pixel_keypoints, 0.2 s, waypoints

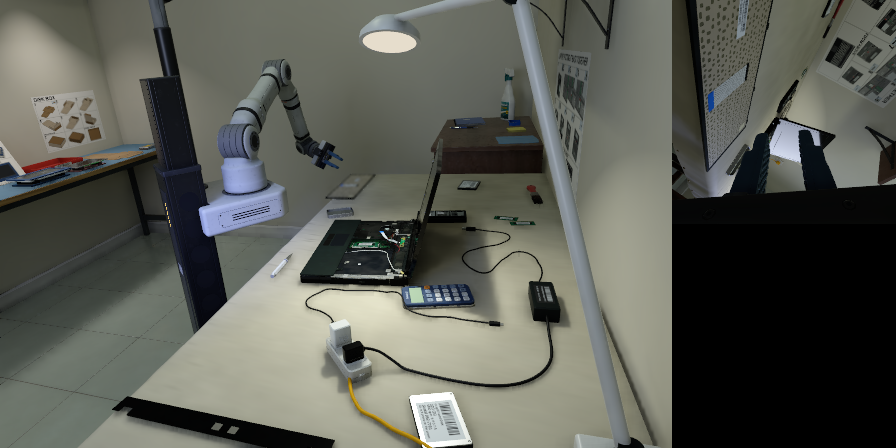R 7 -255 1847, 65 44 -62, 47 -87 -13, 26. Base. Camera 505, -9 -93 -35

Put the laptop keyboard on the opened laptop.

R479407507498424510500408508 B500500500
